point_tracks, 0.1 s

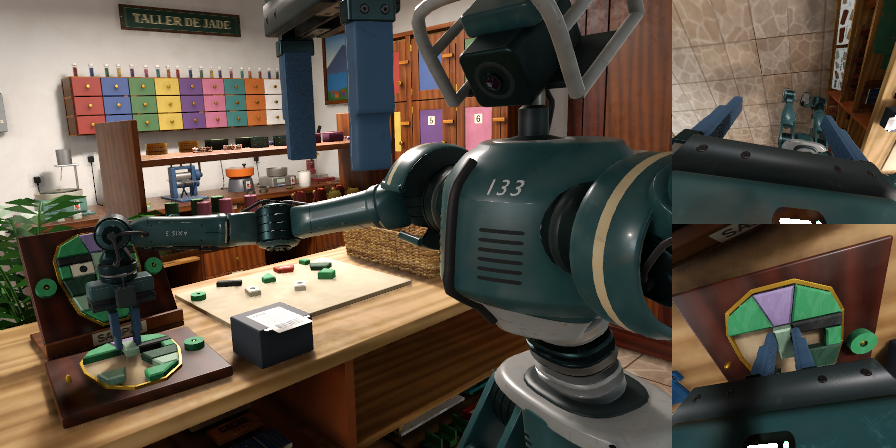R -392 219 1008, 6 98 19, 83 -15 54, 22. L -4 -50 338, 5 98 19, -36 -16 92, 110. Base. Camera 438, -5 -98 -19
0: (118.4, 278.1, 0.985)
1: (115.0, 342.3, 0.996)
2: (138.3, 336.3, 1.019)
10: (318.7, -61.6, 0.315)
11: (298.5, 141.9, 0.397)
12: (373.3, 146.8, 0.278)
base: (0.000, 0.000, 0.000)

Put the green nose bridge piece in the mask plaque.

0: (119.0, 281.7, 0.987)
1: (121.6, 344.3, 1.004)
2: (132.9, 341.3, 1.015)
10: (318.9, -61.7, 0.315)
11: (298.6, 141.8, 0.397)
12: (373.5, 146.7, 0.278)
